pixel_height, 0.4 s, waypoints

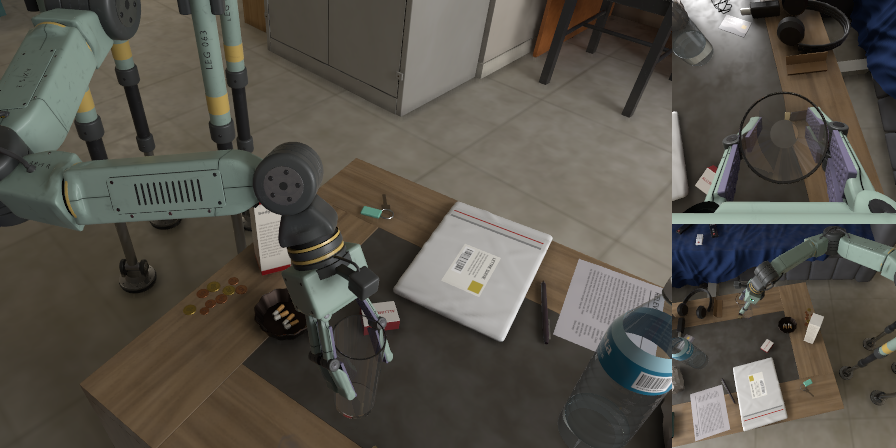R 36 565 372, 34 86 -39, -76 0 -65, 59. Camera 719, 1 67 74, 100 -1 0

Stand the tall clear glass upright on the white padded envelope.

R430274174499461500490
